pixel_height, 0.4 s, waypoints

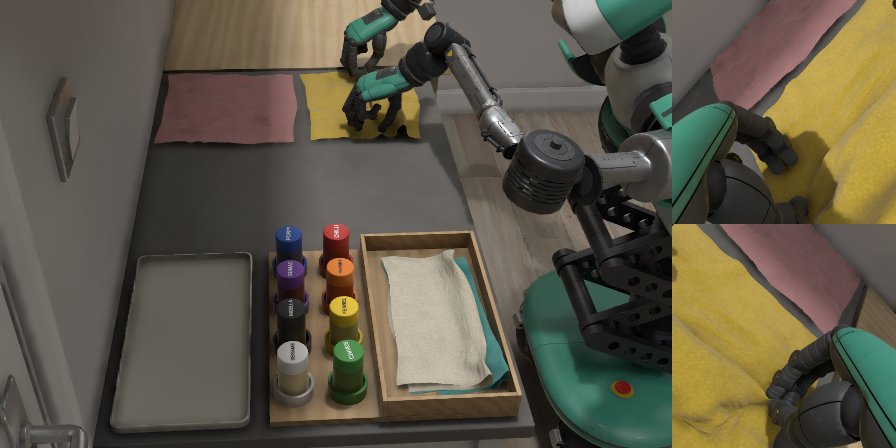R 64 848 1533, -5 100 -2, -97 -5 -24, 0, tips 16 44 122, 23 55 125, 6 53 124, -10 43 56, -22 42 51. L 75 845 1344, -10 99 2, 98 11 -19, 27, tips 15 -26 124, 23 -67 125, 6 -67 125, -10 -41 66, -21 -39 59. Base. Camera 863, 1 63 78, 100 -1 0

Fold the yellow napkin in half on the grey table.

R362071022500500500500t502520490i498488495m499491495r500500500l500500500 L370126012500500500499t500500500i500500500m500500500r500500500l500500500 B500500500
